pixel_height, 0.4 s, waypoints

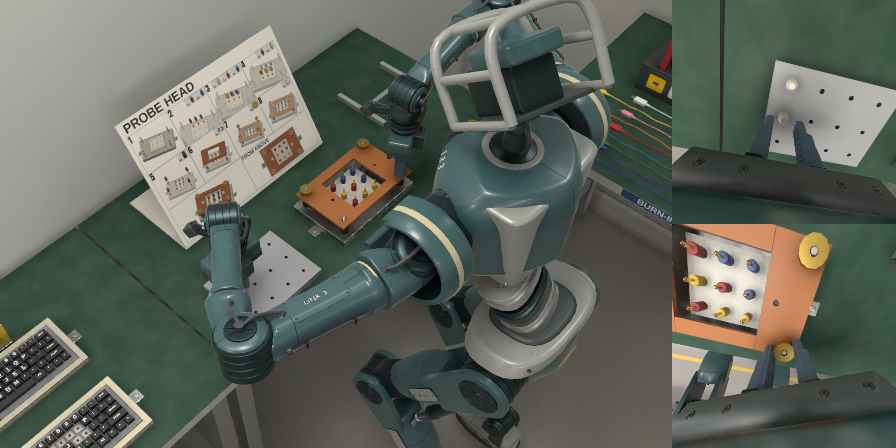R 132 1284 1183, 0 100 0, 26 0 97, 25. L -203 1304 882, 0 100 0, 68 0 74, 28. Base. Camera 1357, -1 78 62, 100 1 0

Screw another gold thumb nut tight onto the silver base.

R400165073500604500475 L236286053500500500500 B500500500
